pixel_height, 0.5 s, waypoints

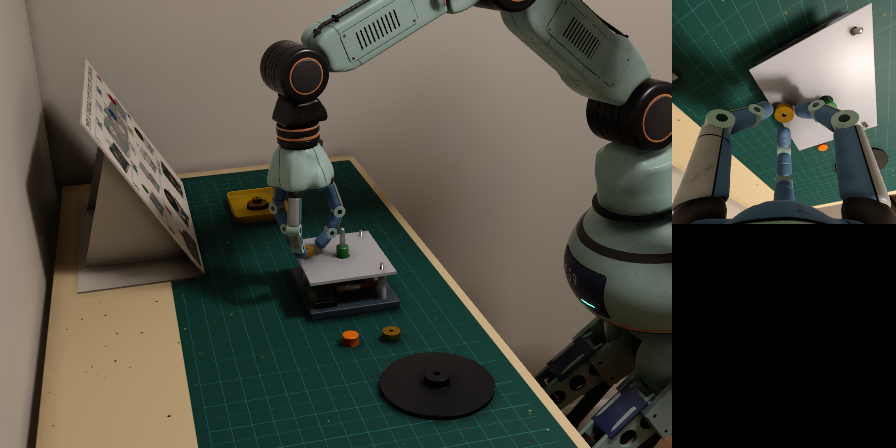R -62 537 1186, 1 100 0, 74 -1 -67, 30, tips 0 -23 147, 19 12 146, -21 12 147. Base. Camera 621, -1 40 92, 100 3 0

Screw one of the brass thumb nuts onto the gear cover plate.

R304246075499388500477t500510500i494496501m507496500 B500500500
